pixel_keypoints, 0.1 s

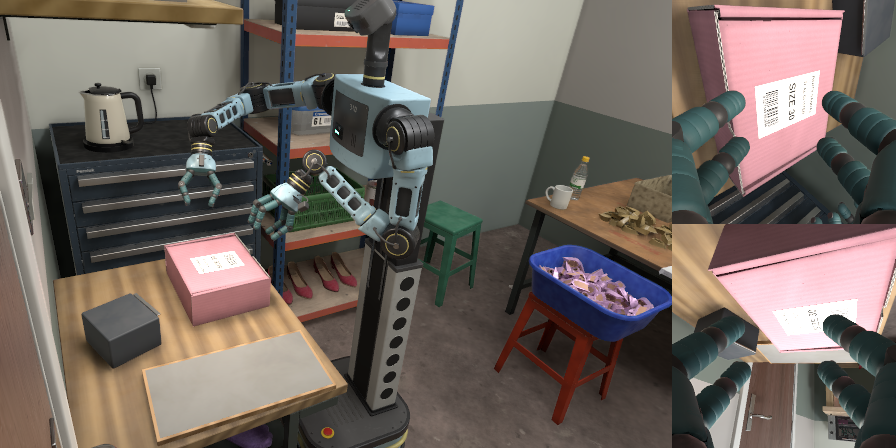R -393 -67 1396, -1 99 -13, 96 4 29, 50, tips 18 -33 131, 19 33 131, -19 33 131, -19 -33 131. L -194 9 1302, -62 78 3, -59 -45 -67, 49, tips 19 33 131, 19 -33 131, -19 -33 131, -19 33 131. Base. Camera 823, 9 -89 -45

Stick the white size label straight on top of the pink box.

R365403501353463501375465500t500500500i500500500m500500500r500500500 L456451500420496503436511498t500500500i500499500m500500500r500500500
